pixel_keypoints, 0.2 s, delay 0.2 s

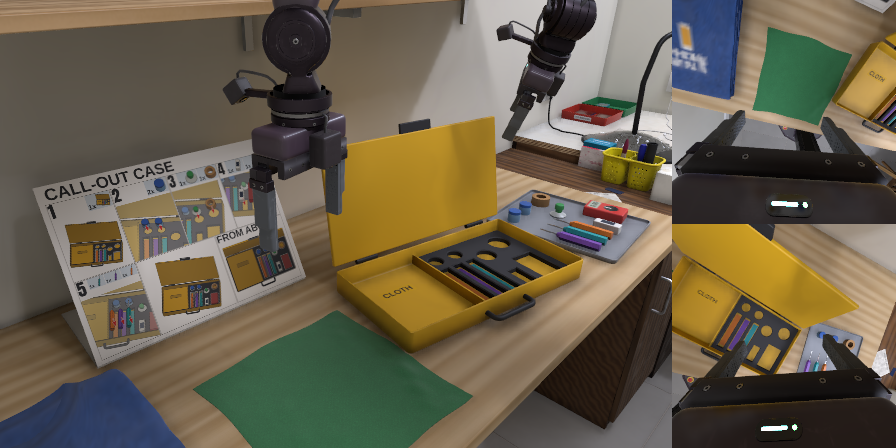R 345 -203 1041, -23 70 67, 36 -58 73, 110. L -39 -4 637, 0 90 44, 59 -35 72, 110. Base. Camera 1365, 0 -90 -44

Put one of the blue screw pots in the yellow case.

R733259511699363502719334498 L464346500 B500500500
